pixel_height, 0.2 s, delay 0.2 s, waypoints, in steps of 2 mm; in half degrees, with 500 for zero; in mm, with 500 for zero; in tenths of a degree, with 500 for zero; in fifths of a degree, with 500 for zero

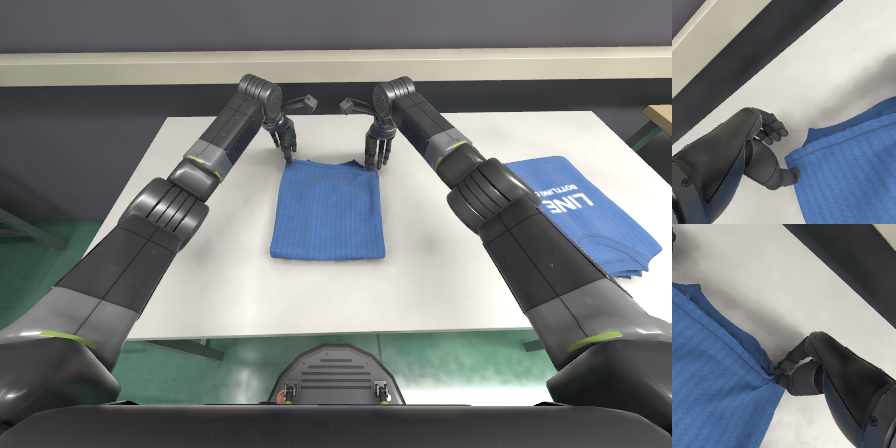R 101 509 550, -5 93 -37, -1 37 93, 0, tips 16 39 125, 22 51 126, 8 53 126, -12 47 122, -27 49 109. L -134 489 579, 6 98 -18, 1 -18 -98, 53, tips 15 -13 124, 21 -81 125, 4 -81 126, -12 -81 122, -27 -83 109. Base. Head 0 52. Camera 536, 0 83 56, 100 0 0

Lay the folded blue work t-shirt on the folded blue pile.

R369165014501500500500t505545473i496474487m496486492r500501500l500501500 L292157018499500500500t500500500i500499500m500499500r500500500l500500500 B499500500 E500496
